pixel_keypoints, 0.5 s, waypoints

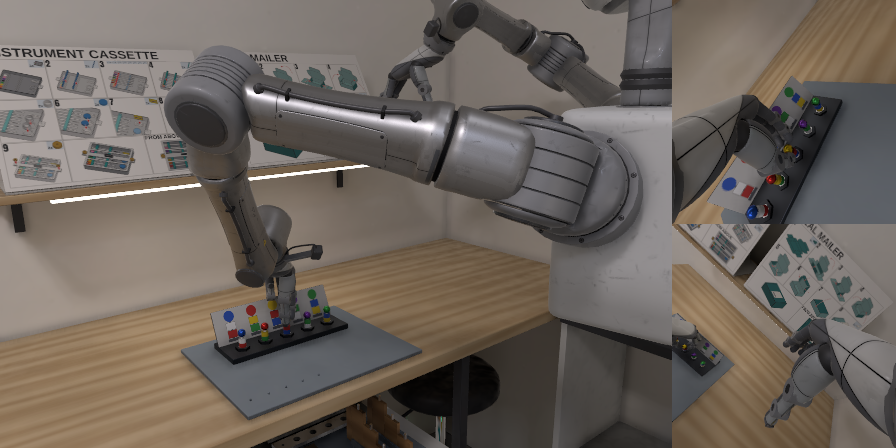R 151 -229 1160, 3 97 23, -73 -14 67, 104, tips 9 -10 133, 25 112 135, 7 113 135, -11 113 131. L -101 187 1117, 4 97 22, 4 22 -97, 17, tips 16 -34 134, 26 -67 135, 7 -68 134, -11 -46 62. Base. Camera 497, -2 -97 -23

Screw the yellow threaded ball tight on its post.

R570250501594338501547337501t500500500 L446551501458638509440633493t500501501i500499500m500500501r500502509 B500500500
